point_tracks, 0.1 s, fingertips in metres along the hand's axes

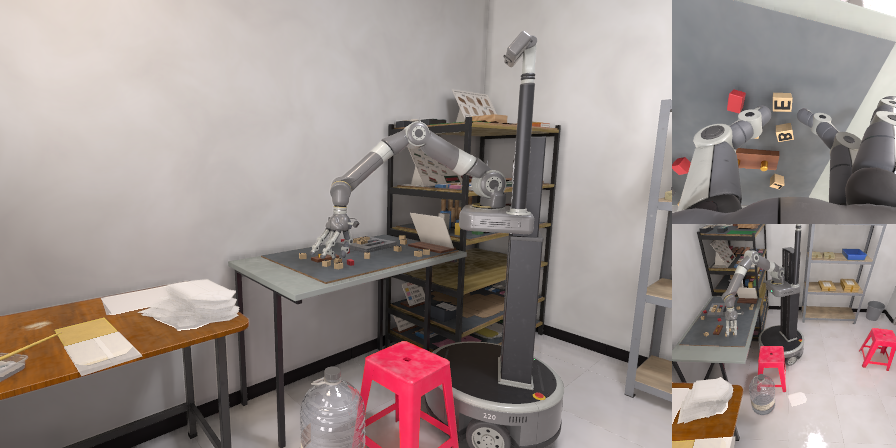R 11 127 1735, -4 99 12, -71 6 -71, 35, tips 0 -30 176, 30 121 160, 0 28 178, -30 125 157. Base. Camera 491, -1 -99 -17
0: (338.6, 224.8, 1.720)
1: (341.9, 251.6, 1.755)
2: (333.0, 253.0, 1.716)
3 thumb: (0.000, -0.030, 0.176)
4 index: (0.030, 0.121, 0.160)
5 middle: (0.000, 0.028, 0.178)
6 ring: (-0.030, 0.125, 0.157)
base: (0.000, 0.000, 0.000)

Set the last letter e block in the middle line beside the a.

0: (338.6, 227.0, 1.722)
1: (342.3, 253.6, 1.758)
2: (332.6, 255.2, 1.716)
3 thumb: (0.000, -0.033, 0.176)
4 index: (0.030, 0.124, 0.158)
5 middle: (0.000, 0.030, 0.178)
